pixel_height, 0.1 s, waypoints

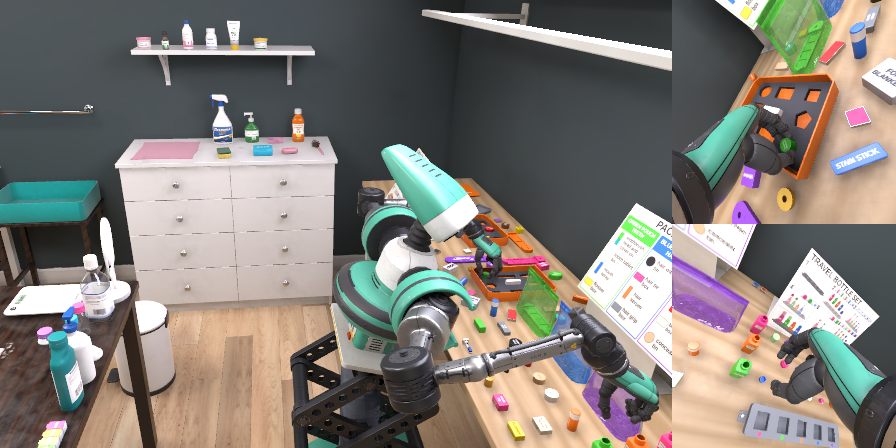R 566 752 780, -1 100 0, 100 1 -2, 35, tips 15 21 124, 24 72 126, 6 72 126, -10 40 66, -21 40 59. L 545 921 1616, 2 100 1, -84 1 54, 15, tips 15 -32 124, 24 -62 125, 6 -62 125, -10 -43 56, -22 -42 50. Base. Camera 953, 1 42 91, 100 -2 0

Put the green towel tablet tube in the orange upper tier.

R619412201500500500499t500500500i501500500r500500500l499500500 L485272033500500500508t500504500i500496500m500496500r500501500l500500500 B500500500
